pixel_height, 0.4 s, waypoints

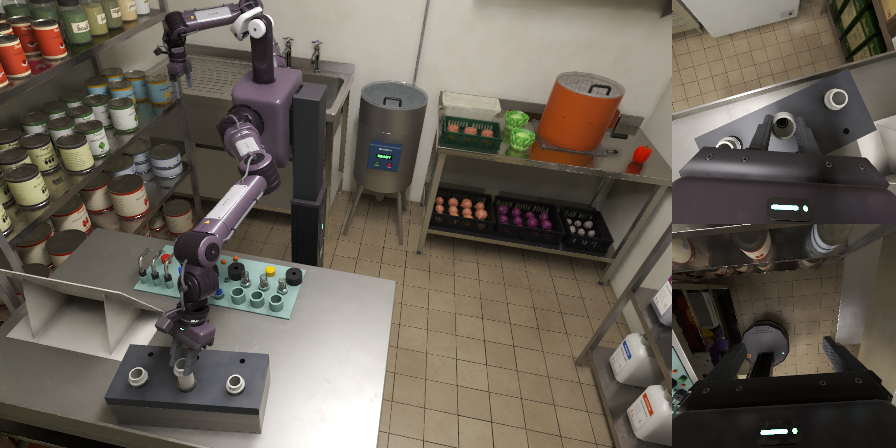R -589 755 1765, 0 100 0, 18 0 98, 110. L -299 895 572, -22 91 -36, -85 0 53, 32. Base. Camera 1109, 4 63 78, 100 -6 0

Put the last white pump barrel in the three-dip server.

R183089354 L182368197501500500495 B500500500
